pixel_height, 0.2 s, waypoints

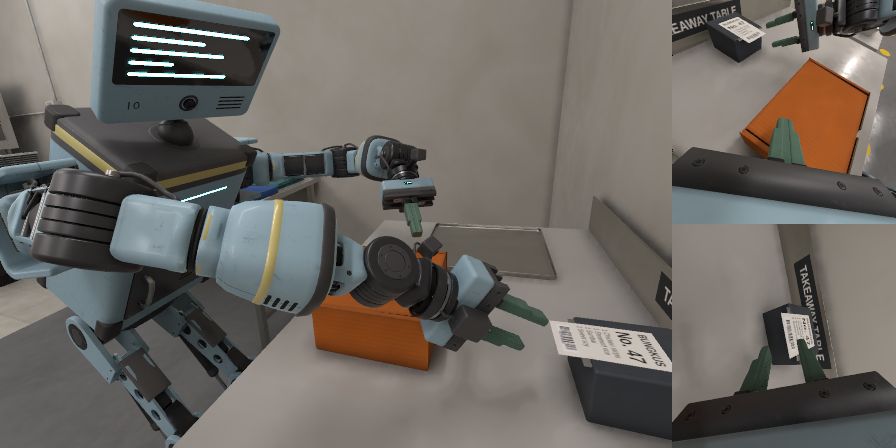R 222 282 392, 88 47 5, 47 -86 -18, 36. L 147 237 680, 3 62 -79, -100 -1 -4, 0. Base. Camera 376, -2 30 95, 100 8 0

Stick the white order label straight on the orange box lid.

R523328093500500500500 L415229139500500500501 B500500500
